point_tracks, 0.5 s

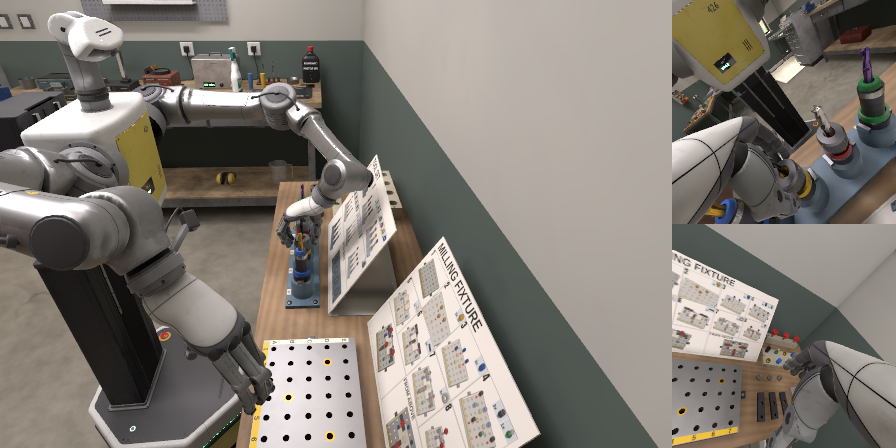R -145 191 511, -1 84 55, 86 28 -42, 104, tips 9 -10 133, 25 112 135, 7 113 135, -11 113 131. L -93 41 1051, 0 83 56, 100 5 -8, 48, tips 13 -18 134, 25 -83 135, 6 -83 136, -11 -83 132. Base. Camera 735, 0 -84 -55
0: (211.1, 301.2, 0.445)
1: (194.0, 346.8, 0.537)
2: (262.8, 388.0, 0.485)
3: (0.009, -0.010, 0.133)
4: (0.025, 0.112, 0.135)
5: (0.007, 0.113, 0.135)
6: (-0.011, 0.113, 0.131)
10: (298.9, 200.1, 0.984)
11: (313.6, 238.5, 1.048)
12: (289.0, 237.1, 1.054)
13: (0.013, -0.018, 0.134)
14: (0.025, -0.083, 0.135)
15: (0.006, -0.083, 0.136)
16: (-0.011, -0.083, 0.132)
base: (0.000, 0.000, 0.000)

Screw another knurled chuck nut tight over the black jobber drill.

0: (211.0, 301.6, 0.445)
1: (193.8, 347.1, 0.537)
2: (262.6, 388.3, 0.485)
10: (298.8, 200.4, 0.985)
11: (308.1, 232.1, 1.076)
12: (293.6, 244.7, 1.027)
14: (0.024, -0.083, 0.135)
15: (0.006, -0.083, 0.135)
